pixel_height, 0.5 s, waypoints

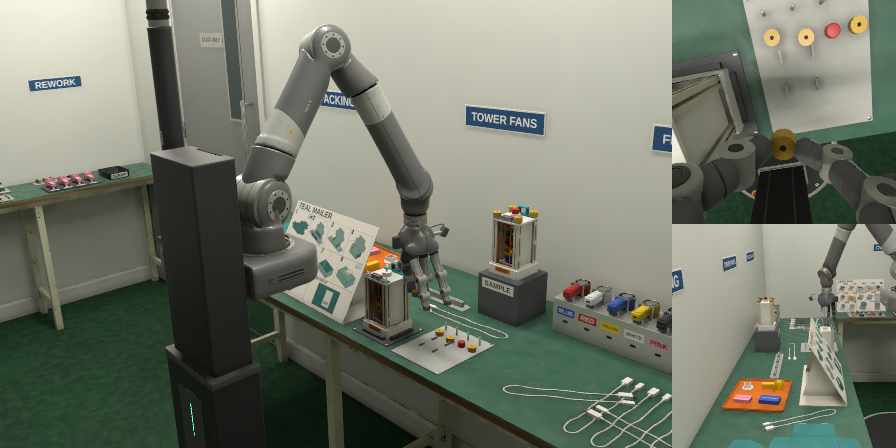R 180 706 1626, 1 100 0, 43 0 -90, 17, tips 0 -22 176, 30 99 175, 0 18 178, -30 96 176. Base. Camera 881, -1 31 95, 100 4 0

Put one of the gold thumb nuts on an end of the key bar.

R390263227500563501485t500509497i500500500m500488495r500500500 B500500500
